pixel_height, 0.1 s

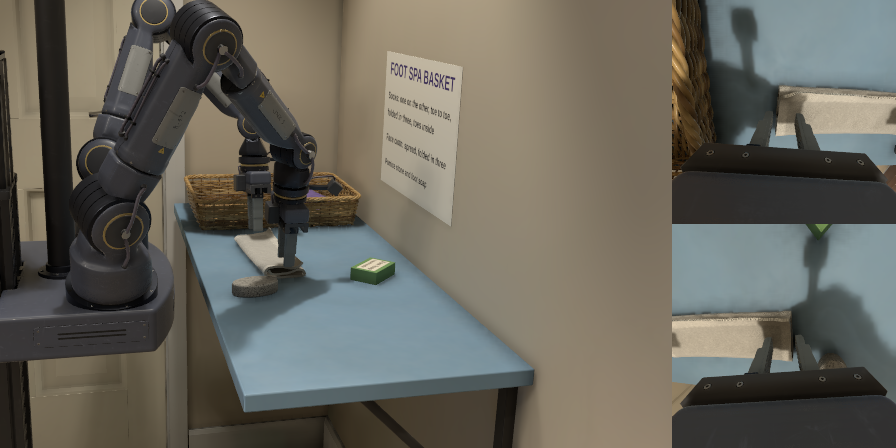R -80 493 1583, -5 99 14, 33 15 -93, 32. L -162 495 1814, 4 99 -14, 33 -15 -93, 31. Base. Camera 538, 1 26 97, 100 -4 0

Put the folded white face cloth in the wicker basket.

R285265023500499500500 L253233021500499500500
